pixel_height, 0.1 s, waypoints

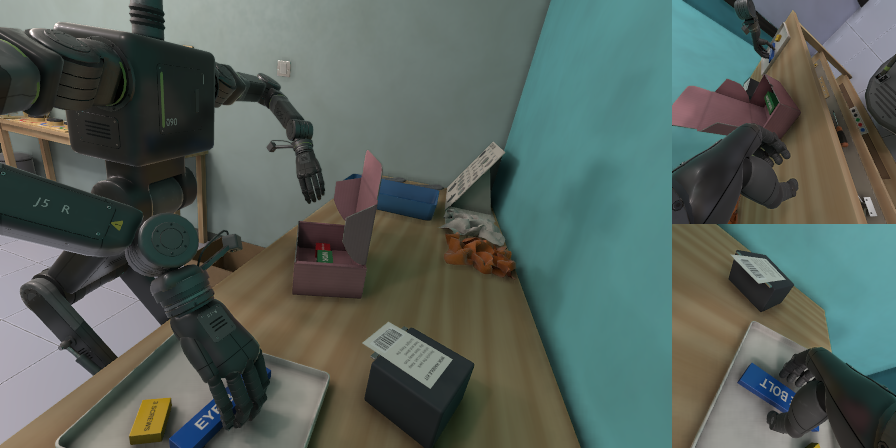R -95 398 332, 0 100 0, 88 0 -48, 50, tips 15 14 124, 21 79 126, 4 79 126, -13 80 122, -27 82 109. L -43 320 1006, 34 94 3, -7 -1 100, 29, tips 15 -25 124, 21 -69 125, 4 -69 125, -13 -70 121, -27 -72 109. Base. Camera 423, 5 37 93, 99 -12 0

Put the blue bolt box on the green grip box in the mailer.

R232394020500500500499t500500500i500501500m500501500r500500500l500500500 L310196103500500500501t500500500i500500500m500499500r500499500l500500500 B500500500
